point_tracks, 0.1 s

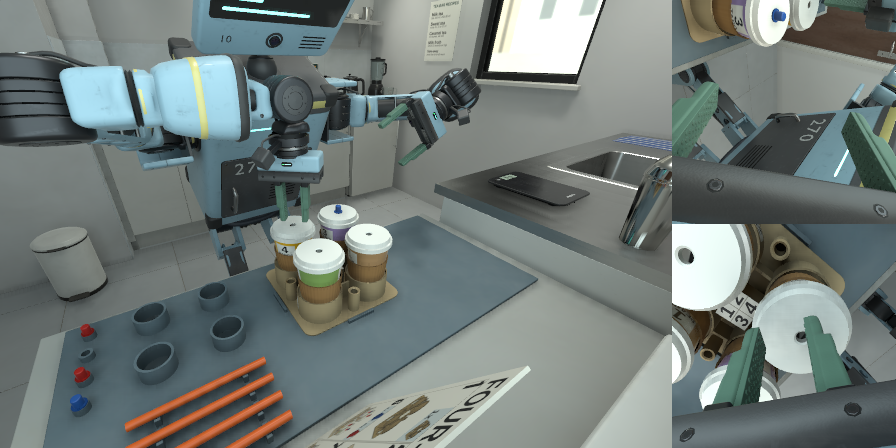R -80 -19 583, 0 88 47, -99 -6 12, 32. L 139 -191 710, -77 63 -5, -53 -69 -49, 97. Base. Camera 446, 1 -88 -48
0: (289.0, 151.9, 0.526)
1: (306.7, 214.0, 0.580)
2: (280.7, 212.5, 0.586)
10: (431.9, 111.2, 0.716)
11: (382.3, 121.0, 0.681)
12: (404.0, 161.8, 0.738)
base: (0.000, 0.000, 0.000)

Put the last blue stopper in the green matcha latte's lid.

0: (262.9, 163.8, 0.498)
1: (283.7, 228.0, 0.551)
2: (256.7, 226.2, 0.557)
10: (431.8, 111.3, 0.716)
11: (382.2, 121.2, 0.682)
12: (403.8, 161.8, 0.739)
